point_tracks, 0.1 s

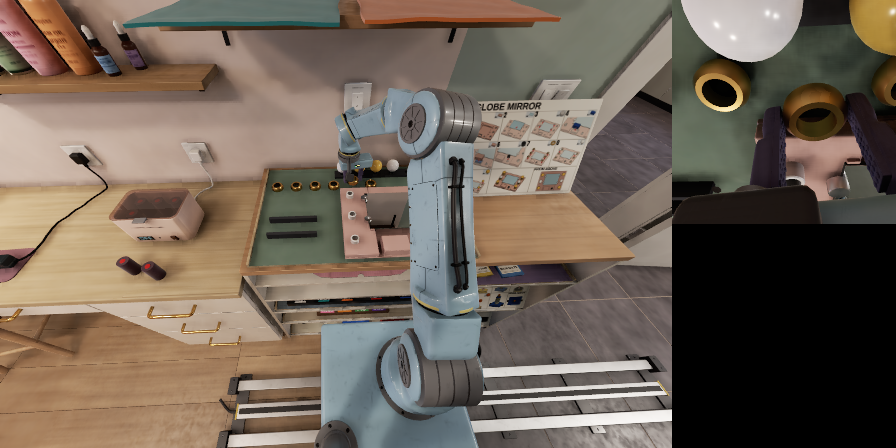R 39 -158 794, -1 62 79, 98 -16 14, 40. Base. Camera 576, 0 -62 -79
0: (348.3, 148.1, 0.699)
1: (337.9, 179.1, 0.789)
2: (354.5, 176.9, 0.798)
base: (0.000, 0.000, 0.000)

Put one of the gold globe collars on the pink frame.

0: (347.2, 144.8, 0.658)
1: (337.8, 177.9, 0.749)
2: (352.6, 175.9, 0.756)
